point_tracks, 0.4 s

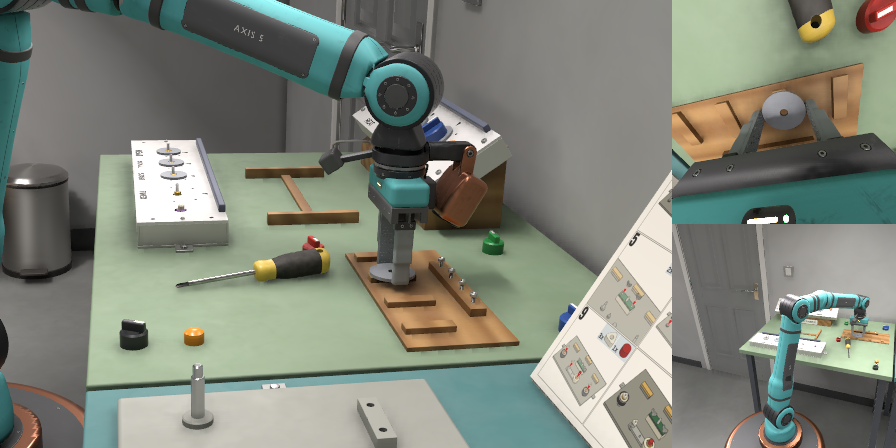R 72 52 1209, -5 95 31, -21 -31 93, 60. Base. Camera 448, 4 -95 -31
0: (398.0, 172.5, 1.172)
1: (400.6, 275.3, 1.172)
2: (383.6, 253.2, 1.246)
base: (0.000, 0.000, 0.000)

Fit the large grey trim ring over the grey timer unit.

0: (397.8, 168.1, 1.170)
1: (398.9, 269.1, 1.176)
2: (384.7, 250.8, 1.238)
